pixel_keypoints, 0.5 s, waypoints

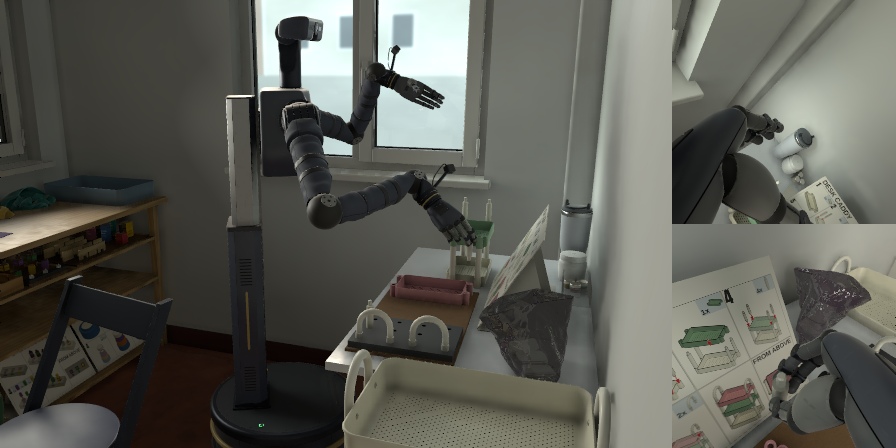R 371 43 1732, 56 76 33, 24 24 -94, 12, tips 14 36 124, 22 64 125, 4 62 122, -10 40 66, -22 39 60. L 328 -451 2160, 48 52 -71, -79 -10 -61, 96, tips 15 12 123, 21 -106 124, 4 -106 125, -13 -107 122, -28 -104 102. Base. Camera 690, 0 -97 -25

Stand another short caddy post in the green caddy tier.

R626438553638482560642483569t500507498i500497499m500496499r500500500l500500500 L573288500 B500500500
